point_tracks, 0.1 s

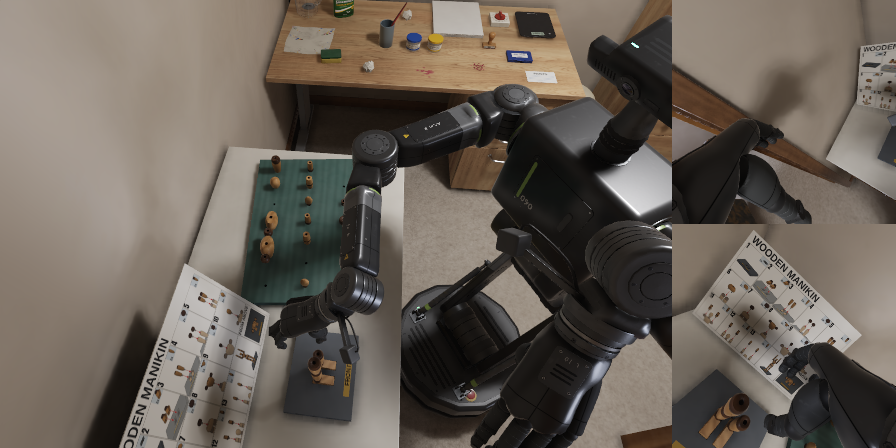R -72 242 845, -3 57 82, -100 3 -5, 59, tips 15 10 125, 23 84 126, 6 84 125, -10 41 64, -22 40 57. L 201 210 485, 1 55 83, 58 -68 44, 96, tips 15 12 123, 21 -106 124, 4 -106 125, -13 -107 122, -28 -104 102. Base. Camera 1050, -1 -55 -83
0: (297.6, 317.2, 0.747)
1: (319.3, 338.4, 0.847)
2: (281.1, 340.0, 0.843)
3: (0.015, 0.010, 0.125)
4: (0.023, 0.084, 0.126)
5: (0.006, 0.084, 0.125)
6: (-0.010, 0.041, 0.064)
7: (-0.022, 0.040, 0.057)
10: (544.7, 374.5, 0.385)
11: (521.3, 358.4, 0.511)
12: (482.2, 443.2, 0.460)
13: (0.015, 0.012, 0.123)
14: (0.021, -0.106, 0.124)
15: (0.004, -0.106, 0.125)
16: (-0.013, -0.107, 0.122)
17: (-0.028, -0.104, 0.102)
base: (0.000, 0.000, 0.000)

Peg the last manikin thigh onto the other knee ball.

0: (280.4, 292.4, 0.769)
1: (303.7, 315.7, 0.869)
2: (266.3, 317.6, 0.865)
3: (0.015, 0.009, 0.124)
6: (-0.010, 0.041, 0.065)
7: (-0.021, 0.040, 0.058)
10: (543.2, 373.5, 0.386)
11: (520.4, 357.8, 0.511)
12: (481.2, 442.4, 0.460)
